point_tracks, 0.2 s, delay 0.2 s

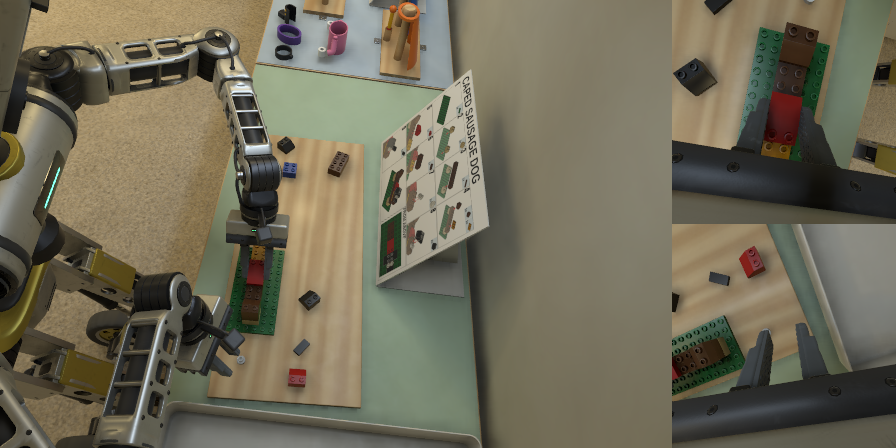R -179 226 837, 26 62 74, -24 79 -57, 26. L -156 93 984, -12 87 48, -99 -10 -6, 31. Base. Camera 947, 11 -56 -82
0: (193.0, 325.4, 0.748)
1: (231.9, 346.4, 0.850)
2: (222.0, 372.3, 0.824)
10: (257.7, 216.8, 0.926)
11: (242.2, 269.2, 0.983)
12: (268.2, 271.7, 0.986)
base: (0.000, 0.000, 0.000)

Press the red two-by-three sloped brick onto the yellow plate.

0: (193.4, 325.7, 0.749)
1: (232.2, 346.6, 0.851)
2: (222.3, 372.5, 0.825)
10: (258.1, 221.2, 0.935)
11: (245.1, 272.7, 0.993)
12: (265.7, 274.6, 0.996)
